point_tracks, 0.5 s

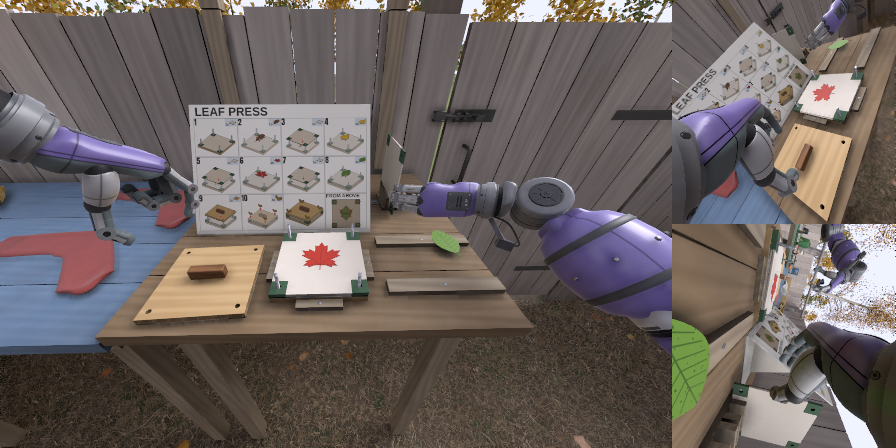R 163 -54 508, -37 -23 90, -93 7 -36, 42, tips 15 19 124, 21 75 125, 4 75 125, -12 76 122. L -248 2 318, 0 82 57, -56 48 -68, 42, tips 15 -8 117, 15 -86 119, 6 -44 74, -10 -40 66. Base. Head 0 35. Camera 336, 0 -82 -57
0: (451.0, 208.0, 0.400)
1: (417.5, 198.8, 0.519)
2: (395.5, 199.6, 0.497)
3: (0.015, 0.019, 0.124)
4: (0.021, 0.075, 0.125)
5: (0.004, 0.075, 0.125)
6: (-0.012, 0.076, 0.122)
10: (112.1, 136.0, 0.249)
11: (134.8, 235.3, 0.297)
12: (182.7, 214.3, 0.339)
13: (0.015, -0.008, 0.117)
14: (0.015, -0.086, 0.119)
15: (0.006, -0.044, 0.074)
16: (-0.010, -0.040, 0.066)
base: (0.000, 0.000, 0.000)
head: (-0.001, 0.611)

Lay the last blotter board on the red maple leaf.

0: (444.1, 201.2, 0.428)
1: (413.7, 193.0, 0.546)
2: (392.7, 193.6, 0.524)
3: (0.015, 0.018, 0.125)
10: (112.3, 136.1, 0.249)
11: (134.9, 235.4, 0.297)
12: (182.8, 214.3, 0.339)
head: (0.000, 0.611)
